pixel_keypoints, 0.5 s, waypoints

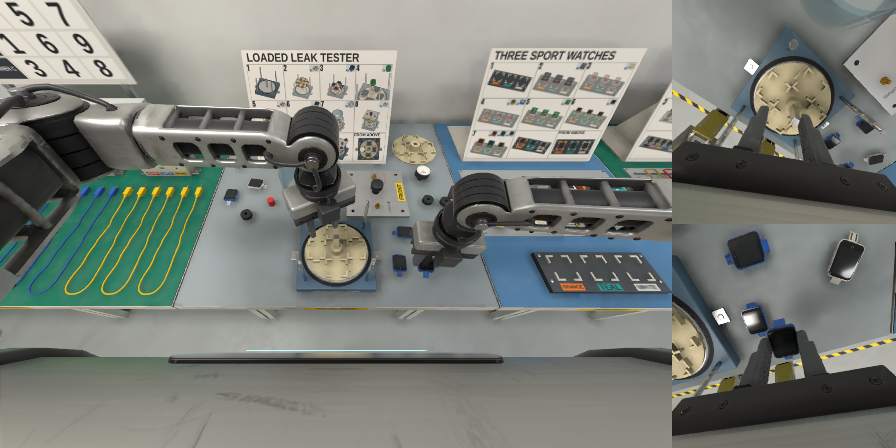R 196 79 484, 0 53 85, 100 8 -5, 33. L -26 5 457, 0 52 85, 90 -38 23, 39. Base. Head 0 58. Camera 527, 0 -53 -85

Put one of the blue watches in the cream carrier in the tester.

R543480531524527522544528526 L386388422417446460408482417 B500500500
